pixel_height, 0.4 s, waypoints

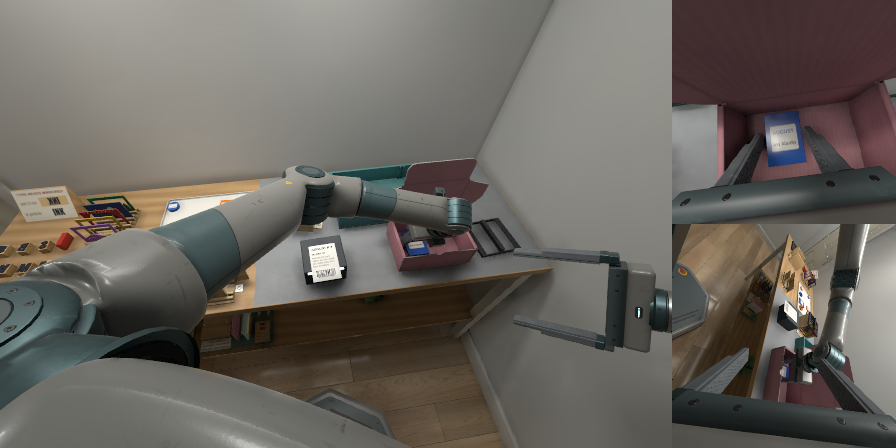R 359 493 234, -72 52 46, -10 -73 68, 128. L 252 712 497, -6 92 38, 99 0 14, 75. Base. Head 21 51. Camera 733, 0 78 62, 100 0 0

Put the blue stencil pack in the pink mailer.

R521286240 L418235055500500500505 B500500500 E499500
